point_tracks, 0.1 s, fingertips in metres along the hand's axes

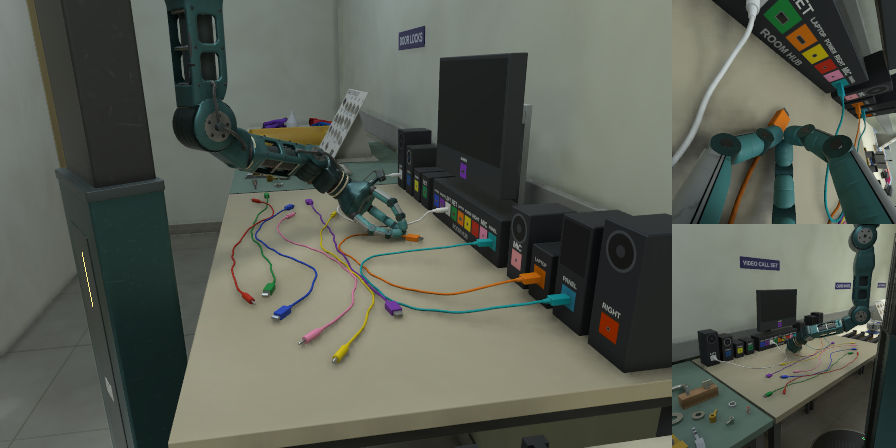R 136 10 1062, 76 57 -33, -29 -16 -94, 2, tips 0 -10 153, 8 4 153, -8 5 153. Base. Camera 1210, -3 -95 -30
0: (355.1, 197.1, 1.101)
1: (398.7, 228.3, 1.072)
2: (397.0, 226.7, 1.051)
3 thumb: (0.000, -0.010, 0.153)
4 index: (0.008, 0.004, 0.153)
5 middle: (-0.008, 0.005, 0.153)
base: (0.000, 0.000, 0.000)

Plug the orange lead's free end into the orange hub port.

0: (356.3, 192.6, 1.099)
1: (399.1, 226.2, 1.078)
2: (396.6, 223.6, 1.044)
3 thumb: (0.000, -0.017, 0.153)
4 index: (0.015, 0.008, 0.153)
5 middle: (-0.015, 0.009, 0.153)
